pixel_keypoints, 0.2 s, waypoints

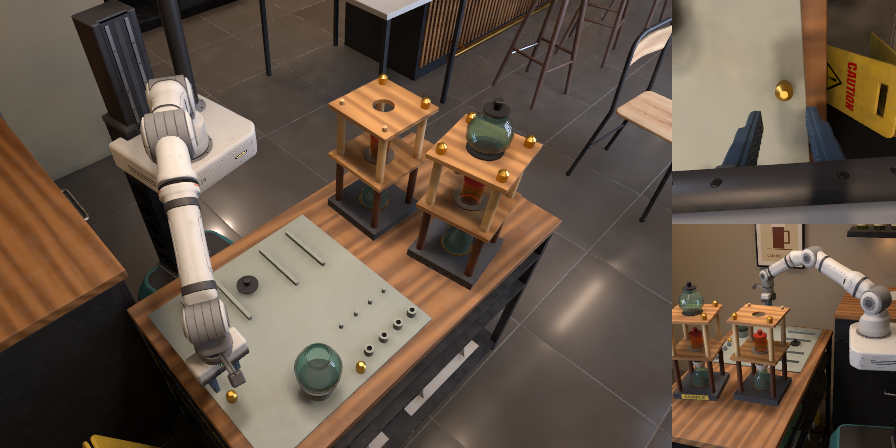R -230 322 1025, -1 68 73, -74 49 -46, 40. Camera 1082, 2 -68 -73

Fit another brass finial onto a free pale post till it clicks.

R381690507
